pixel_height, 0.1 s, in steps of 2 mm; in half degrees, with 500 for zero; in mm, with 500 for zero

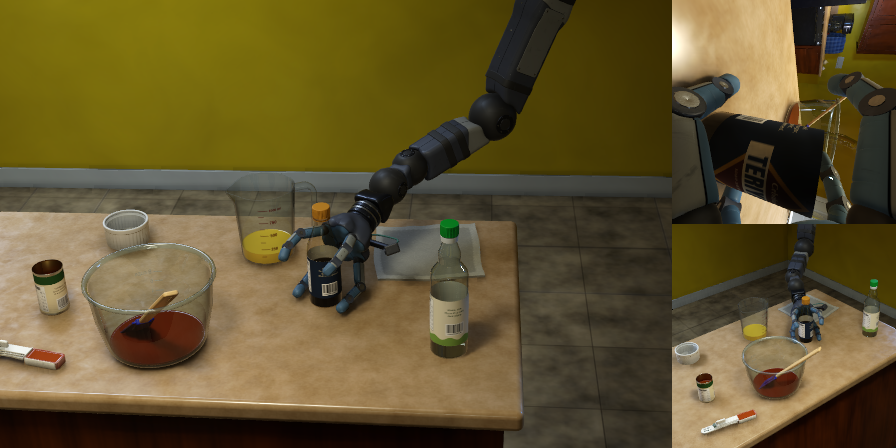R -84 1024 1674, -56 32 -77, -71 -67 23, 117, tips 0 -67 147, 67 0 147, 0 66 147, -66 0 147. Camera 1998, -2 48 88, 100 4 0

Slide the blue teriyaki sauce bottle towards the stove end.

R312281487500500500501t500500500i500500500m500501500r500500500
